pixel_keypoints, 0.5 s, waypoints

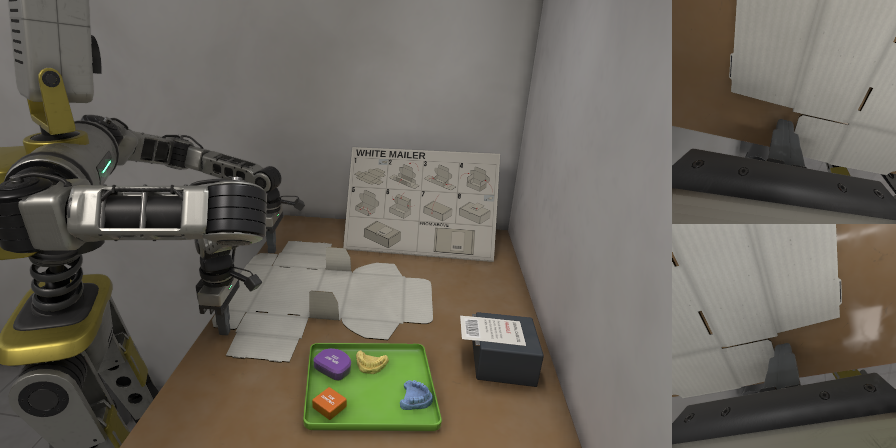R -241 225 1040, 1 91 41, -14 41 -90, 0. L -184 70 1386, 1 91 41, -15 41 -90, 0. Base. Camera 641, -1 -91 -41

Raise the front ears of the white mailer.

R381578507389646507386653507 L431478495
